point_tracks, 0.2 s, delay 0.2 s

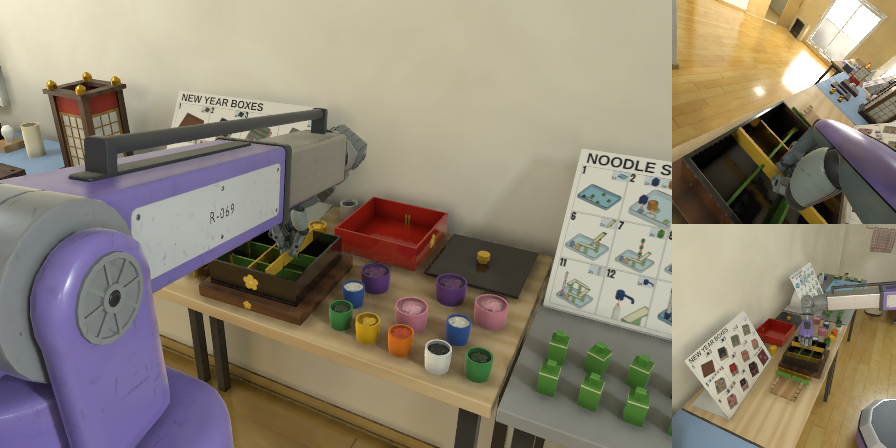R -91 50 1090, 3 92 39, -97 -6 22, 0, tips 15 41 122, 20 56 121, 4 53 122, -12 50 119, -28 52 106. Base. Camera 619, 0 -89 -45
0: (283.2, 190.3, 1.043)
1: (292.5, 249.4, 1.088)
2: (282.5, 248.7, 1.093)
3: (0.015, 0.041, 0.122)
4: (0.020, 0.056, 0.121)
5: (0.004, 0.053, 0.122)
6: (-0.012, 0.050, 0.119)
7: (-0.028, 0.052, 0.106)
base: (0.000, 0.000, 0.000)

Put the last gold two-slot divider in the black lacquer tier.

0: (283.6, 193.0, 1.046)
1: (292.8, 251.9, 1.091)
2: (282.6, 251.2, 1.095)
3: (0.016, 0.061, 0.112)
4: (0.020, 0.042, 0.116)
5: (0.004, 0.049, 0.120)
6: (-0.012, 0.047, 0.118)
